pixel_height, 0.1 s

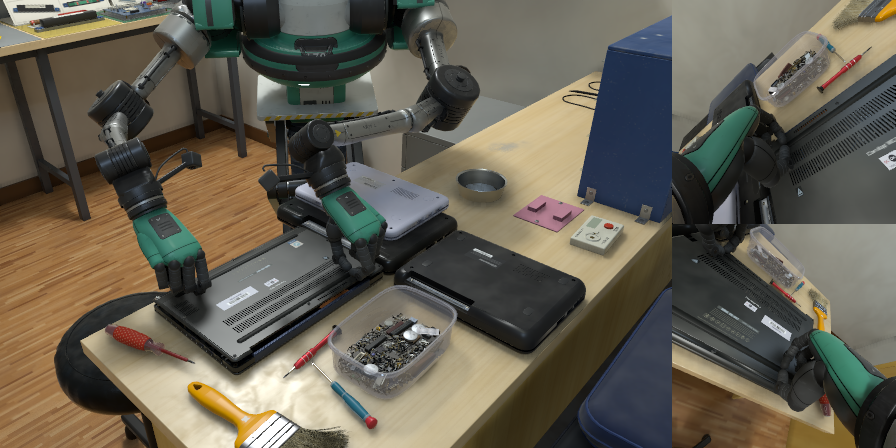R -237 562 743, 1 100 -3, 69 -3 -72, 0, tips 18 36 107, 20 52 108, 6 46 62, -10 43 56, -22 42 51. L 15 564 784, 1 100 -3, -68 2 73, 0, tips 18 -37 107, 20 -53 108, 6 -45 62, -10 -43 56, -22 -42 51. Base. Camera 584, -1 51 86, 100 2 0

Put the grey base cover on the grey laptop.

R190293019501500500500t504512493i501491494m500500500r500499500l500500500 L352276017501500501501t502490494i502512492m500500500r500500500l500500500 B500500500
